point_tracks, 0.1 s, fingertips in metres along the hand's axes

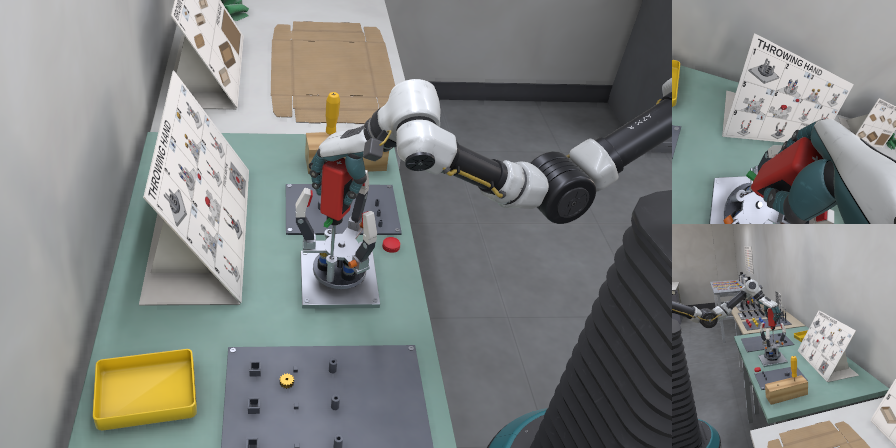R 0 -55 1207, -10 76 64, -89 -36 29, 35, tips 18 22 124, 20 73 126, 4 72 125, -12 68 121, -27 68 109. Base. Camera 1013, 6 -75 -66
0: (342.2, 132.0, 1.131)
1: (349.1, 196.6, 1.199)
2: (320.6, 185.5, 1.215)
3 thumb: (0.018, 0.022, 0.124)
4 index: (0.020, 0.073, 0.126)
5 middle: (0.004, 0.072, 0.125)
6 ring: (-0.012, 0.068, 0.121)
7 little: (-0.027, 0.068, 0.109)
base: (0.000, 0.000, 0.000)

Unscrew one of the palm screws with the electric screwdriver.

0: (340.8, 139.3, 1.140)
1: (344.9, 201.4, 1.211)
2: (324.3, 193.6, 1.222)
3 thumb: (0.019, 0.062, 0.107)
4 index: (0.020, 0.048, 0.118)
5 middle: (0.005, 0.060, 0.121)
6 ring: (-0.012, 0.063, 0.120)
